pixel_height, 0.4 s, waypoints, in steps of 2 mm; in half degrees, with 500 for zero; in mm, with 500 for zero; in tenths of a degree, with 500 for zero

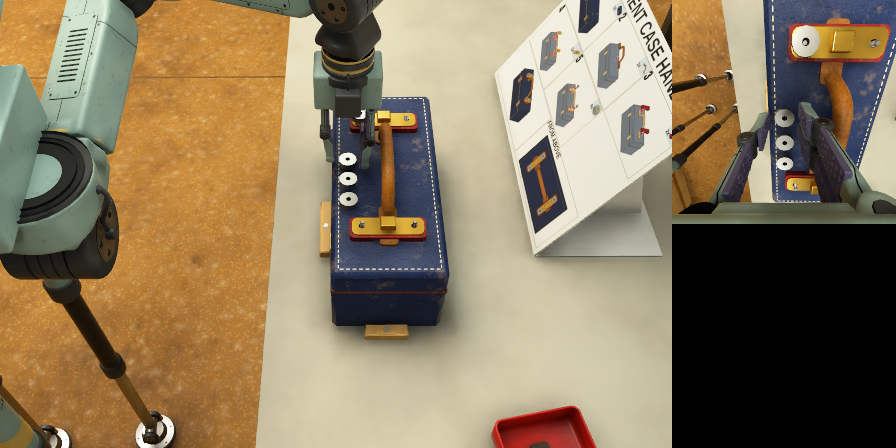R 7 675 668, -1 100 0, 100 1 -1, 33. Base. Camera 1639, -1 78 62, 100 1 0

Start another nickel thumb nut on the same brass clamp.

R346151478 B500500500
